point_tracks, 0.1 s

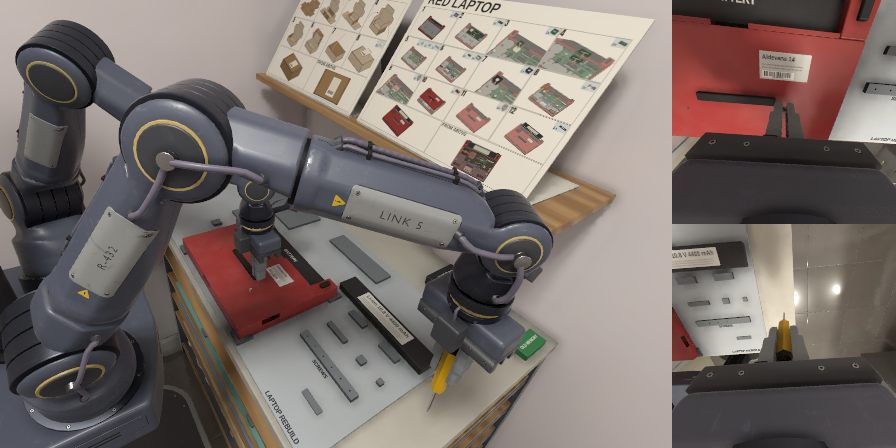R 148 192 493, -9 83 56, 58 50 -64, 16. L -167 105 800, -9 83 55, 59 49 -64, 5. Base. Camera 620, 10 -83 -55
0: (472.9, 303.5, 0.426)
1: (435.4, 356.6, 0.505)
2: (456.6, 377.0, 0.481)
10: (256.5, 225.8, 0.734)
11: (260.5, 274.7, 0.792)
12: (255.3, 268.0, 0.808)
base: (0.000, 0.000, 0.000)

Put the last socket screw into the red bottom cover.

0: (472.9, 303.4, 0.426)
1: (440.0, 361.0, 0.499)
2: (451.7, 372.3, 0.486)
10: (241.0, 213.2, 0.765)
11: (245.4, 260.4, 0.825)
12: (241.6, 255.4, 0.838)
